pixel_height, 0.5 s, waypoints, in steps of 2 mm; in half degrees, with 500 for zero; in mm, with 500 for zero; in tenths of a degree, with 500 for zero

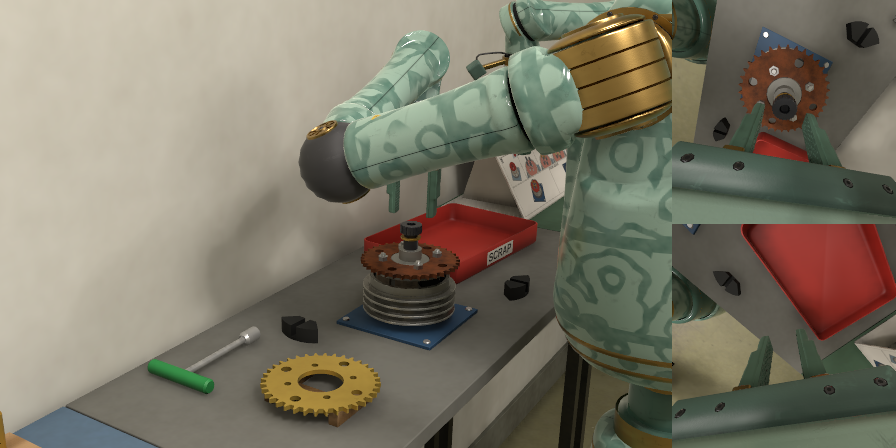R 313 344 1454, 1 100 0, -43 1 90, 30. L 114 381 1220, -1 100 -1, -92 0 39, 47. Base. Camera 1402, 0 32 95, 100 0 0

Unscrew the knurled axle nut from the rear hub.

L410224496501500499500 B500500500
